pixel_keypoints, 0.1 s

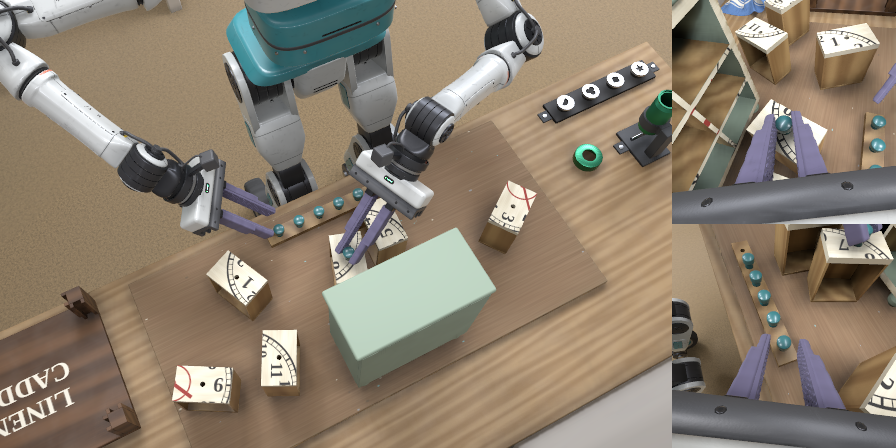R -129 -4 1182, 67 32 66, -3 91 -42, 35. L 23 47 1095, -47 79 38, -76 -59 28, 20. Base. Camera 1147, -1 -42 -91

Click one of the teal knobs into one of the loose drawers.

R388471517439484516437523516 L548455497501526501526555498 B500500500
